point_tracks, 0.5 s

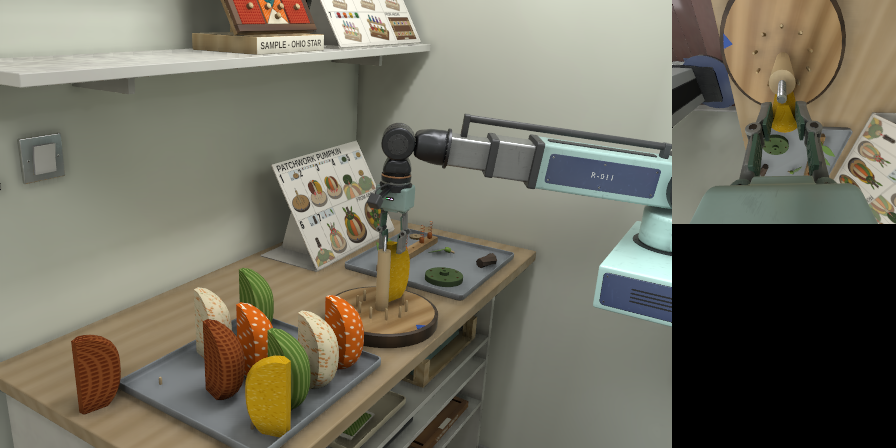R 123 44 1430, -3 95 31, -87 -18 46, 29. Base. Camera 661, 2 -95 -32
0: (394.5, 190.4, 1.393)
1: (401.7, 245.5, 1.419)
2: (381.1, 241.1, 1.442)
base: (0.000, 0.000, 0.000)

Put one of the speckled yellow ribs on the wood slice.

0: (394.3, 193.5, 1.395)
1: (404.7, 249.2, 1.418)
2: (377.9, 243.4, 1.447)
